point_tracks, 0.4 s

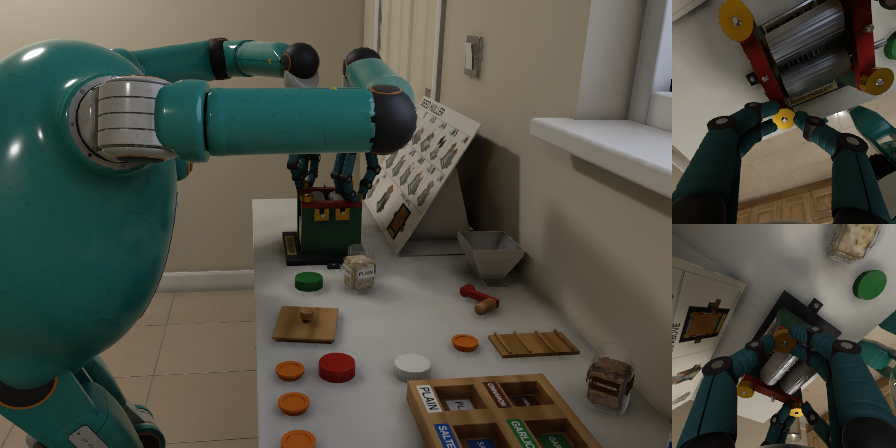R 38 -59 1233, -4 94 33, -71 21 -68, 13, tips 0 -17 145, 12 13 146, -12 13 146. L -67 -90 1315, 0 96 29, -33 28 -90, 15, tips 0 19 145, 12 -13 146, -12 -14 146. Base. Camera 1284, 2 -95 -32
0: (358.7, 129.9, 1.193)
1: (361.0, 190.5, 1.244)
2: (349.1, 193.5, 1.222)
3: (0.000, -0.017, 0.145)
4: (0.012, 0.013, 0.146)
5: (-0.012, 0.013, 0.146)
10: (300.8, 119.9, 1.279)
11: (298.8, 180.7, 1.299)
12: (305.1, 177.0, 1.330)
13: (0.000, 0.019, 0.145)
14: (0.012, -0.013, 0.146)
15: (-0.012, -0.014, 0.146)
base: (0.000, 0.000, 0.000)

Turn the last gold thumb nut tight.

0: (358.6, 129.6, 1.193)
1: (359.5, 191.2, 1.237)
2: (350.2, 192.1, 1.228)
3: (0.000, 0.013, 0.128)
4: (0.012, -0.009, 0.135)
5: (-0.012, -0.009, 0.136)
10: (300.7, 119.8, 1.278)
11: (298.9, 179.7, 1.306)
12: (305.1, 177.9, 1.321)
13: (0.000, -0.011, 0.129)
14: (0.012, 0.007, 0.137)
15: (-0.012, 0.009, 0.135)
